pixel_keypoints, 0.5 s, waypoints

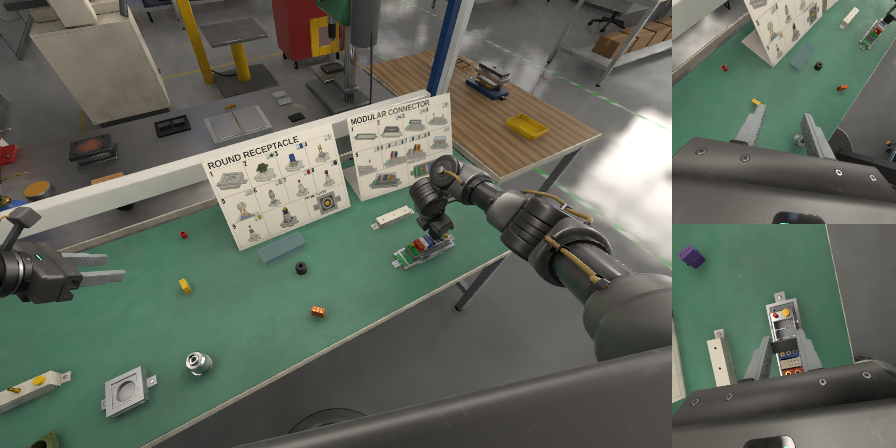R 306 15 899, 39 39 83, 46 70 -55, 33. L -427 82 554, 35 8 93, 83 44 -35, 50. Base. Head -11 52. Camera 829, 0 -62 -79

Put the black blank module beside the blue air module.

R594485513594502509603517515 L187570500 B500500500
